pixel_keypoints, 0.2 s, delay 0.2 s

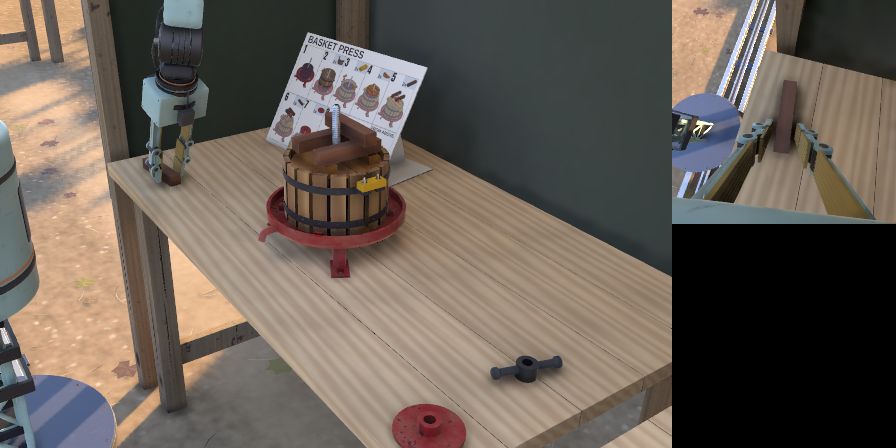R -395 -133 1811, -22 70 67, 77 -29 56, 46. Camera 1531, 0 -88 -47

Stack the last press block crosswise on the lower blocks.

R336355500328417506338412494
